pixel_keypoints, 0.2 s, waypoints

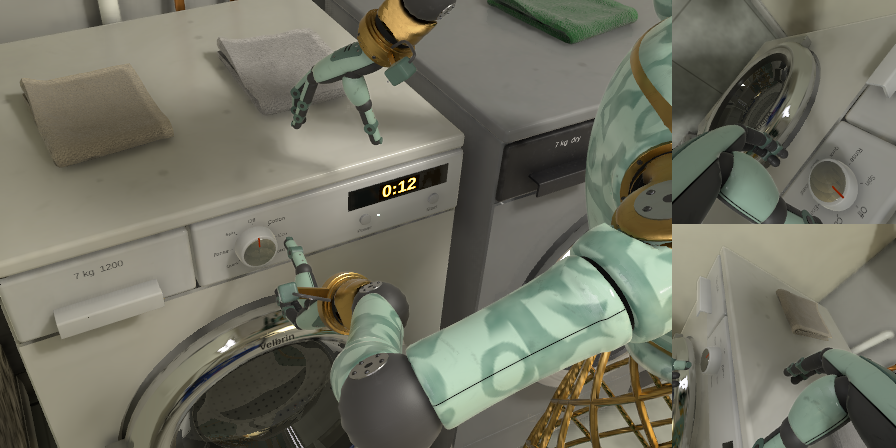R 0 -113 875, 0 77 63, -92 -25 31, 81, tips 13 -10 103, 18 89 104, 3 90 105. L -58 57 894, -43 -60 67, 14 -78 -61, 65, tips 13 0 105, 18 -78 106, 4 -78 105. Camera 1379, 0 -77 -63

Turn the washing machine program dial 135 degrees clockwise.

R499213499 L472667507434516498431595506t500500500i500500500m500500500
